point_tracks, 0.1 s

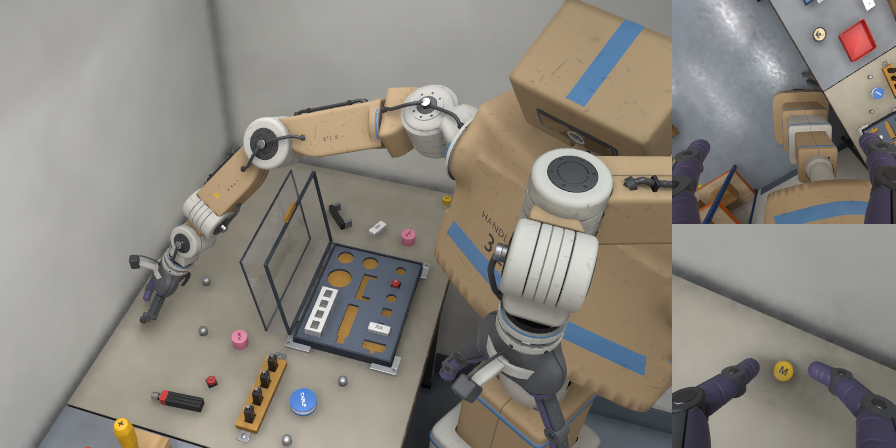R -401 175 1567, -53 63 57, -8 -70 71, 42, tips 0 -30 146, 0 29 146. L 173 200 774, -1 71 71, -66 -53 53, 126, tips 0 75 146, 0 -74 147. Base. Camera 1275, -1 -70 -71
0: (168.7, 272.0, 1.499)
1: (144.1, 317.1, 1.545)
2: (147.0, 294.2, 1.589)
3: (0.000, -0.030, 0.146)
4: (0.000, 0.029, 0.146)
10: (521.4, 346.6, 0.690)
11: (448.8, 369.6, 0.813)
12: (557.3, 463.7, 0.736)
13: (0.000, 0.075, 0.146)
14: (0.000, -0.074, 0.147)
base: (0.000, 0.000, 0.000)

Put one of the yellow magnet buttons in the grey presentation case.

0: (169.2, 273.8, 1.503)
1: (144.6, 318.7, 1.549)
2: (147.6, 295.8, 1.593)
4: (0.000, 0.028, 0.146)
10: (521.3, 346.8, 0.690)
11: (448.8, 369.7, 0.813)
12: (557.3, 463.9, 0.736)
